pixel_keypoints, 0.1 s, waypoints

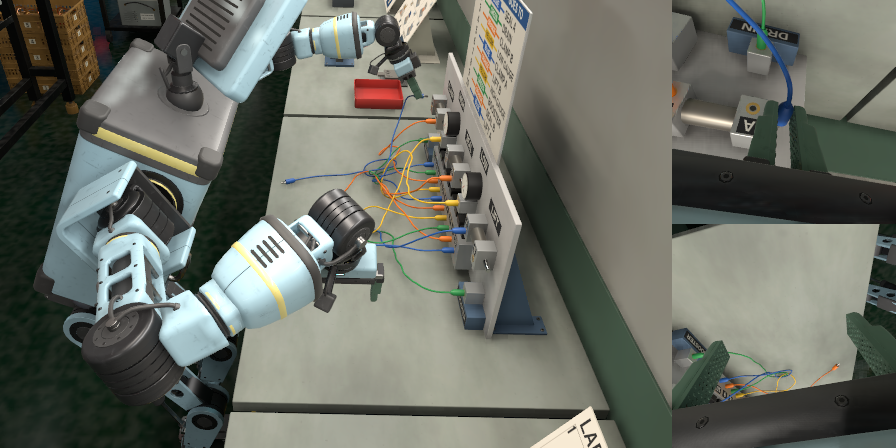R 2 113 964, -2 55 83, -100 -2 -1, 110. L 240 -385 1713, 48 70 53, 2 -61 80, 13. Base. Camera 912, 2 -80 -60

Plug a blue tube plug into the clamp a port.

R502546499539602500462599500 L563256498579305495580310501 B500500500
